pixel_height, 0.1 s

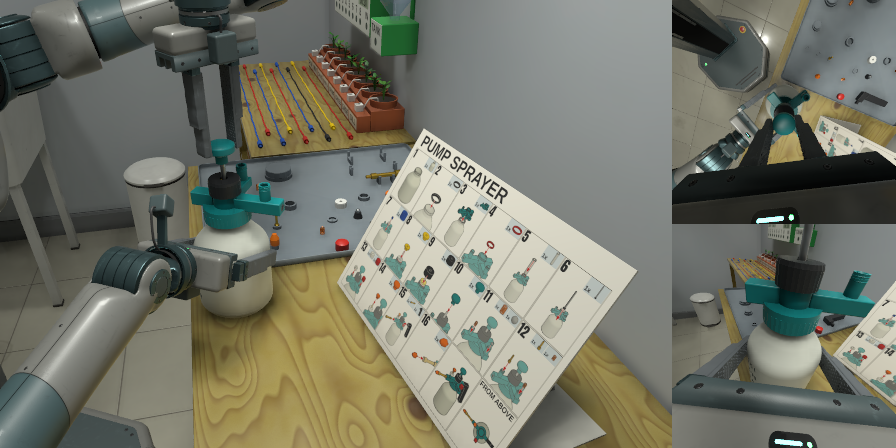R -167 500 755, 28 42 87, 95 0 -31, 117. L -168 312 752, 0 100 1, 71 0 70, 40. Base. Camera 593, 0 51 86, 100 0 0

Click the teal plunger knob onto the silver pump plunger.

R232250094500500500490 L219145276500500500490 B500500500
